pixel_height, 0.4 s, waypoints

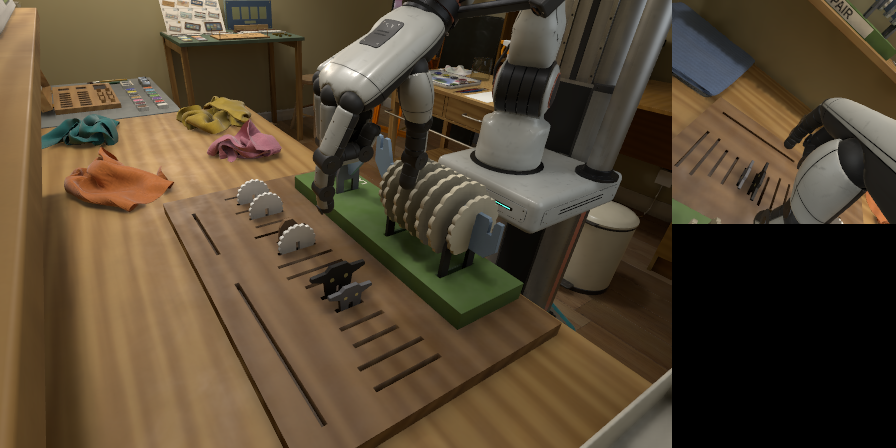R 46 217 445, 0 100 2, -85 1 -53, 67, tips 22 6 177, 22 127 178, 9 62 105, -14 57 93, -30 55 85. Camera 405, 1 52 85, 100 -3 0

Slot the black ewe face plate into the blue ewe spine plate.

R338241108497500501500t500500500i500501500m500500500r500500500l500500500
